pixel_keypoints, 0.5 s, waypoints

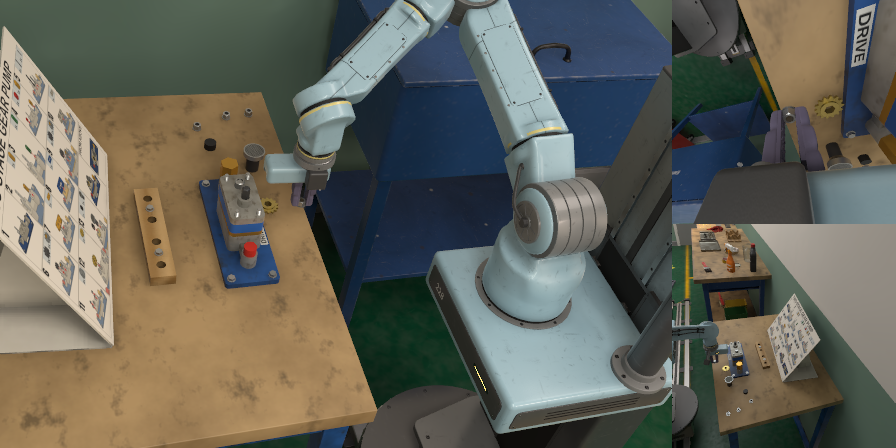R -53 -45 1507, -18 70 70, -96 4 -28, 12. Camera 1071, 17 -70 -69

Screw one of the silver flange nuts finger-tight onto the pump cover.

R452357430446439435438447432
